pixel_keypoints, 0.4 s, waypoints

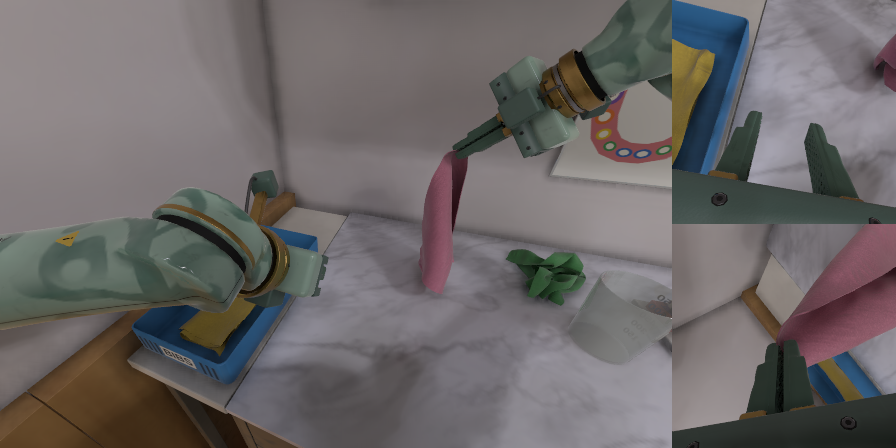R 206 -121 396, -47 27 84, 33 94 -12, 3. L -48 68 375, 25 23 94, 94 19 -29, 39. Base. Head -25 32. Camera 424, 0 -85 -53

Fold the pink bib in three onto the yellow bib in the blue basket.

R714277451606334418612361433 L443579475503568485464553489 B500500500
